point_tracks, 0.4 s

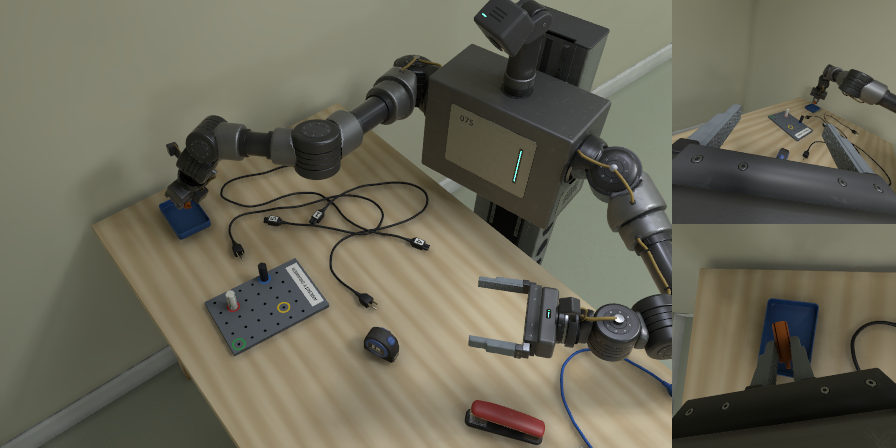R -380 -57 1599, -36 38 85, 59 -62 53, 18. L 244 147 1083, -96 -13 27, 27 -74 61, 110. Base. Camera 2003, -4 -66 -75
0: (190.4, 178.6, 1.497)
1: (176.8, 204.6, 1.589)
2: (187.8, 195.4, 1.609)
10: (554.4, 322.3, 1.051)
11: (484.9, 279.5, 1.123)
12: (474.6, 343.2, 1.043)
base: (0.000, 0.000, 0.000)

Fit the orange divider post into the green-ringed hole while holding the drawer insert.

0: (202.3, 163.9, 1.447)
1: (189.8, 196.3, 1.533)
2: (193.7, 190.7, 1.546)
10: (501.8, 317.6, 1.061)
11: (440.5, 269.7, 1.127)
12: (421.5, 332.9, 1.076)
